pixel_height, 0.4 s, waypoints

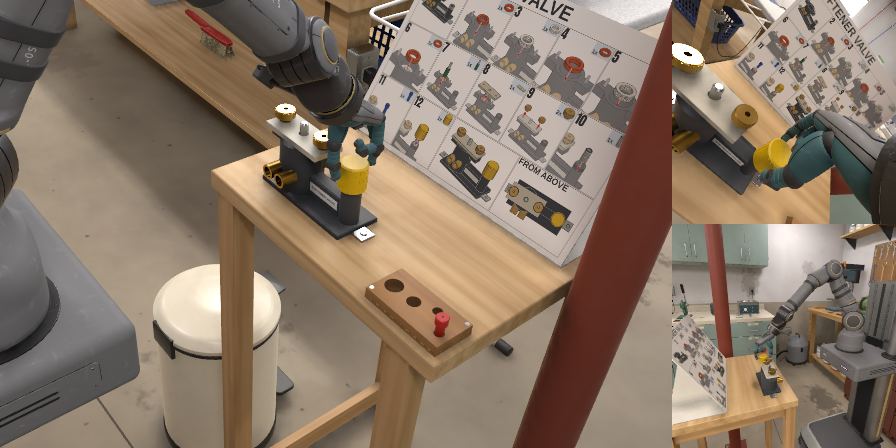R 64 548 825, 0 100 0, 77 0 64, 31, tips 13 9 104, 13 69 105, 5 37 62. Base. Camera 644, 5 62 79, 100 -7 0

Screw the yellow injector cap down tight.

R365179098500500500499t500500500i501499500m500500500 B500500500
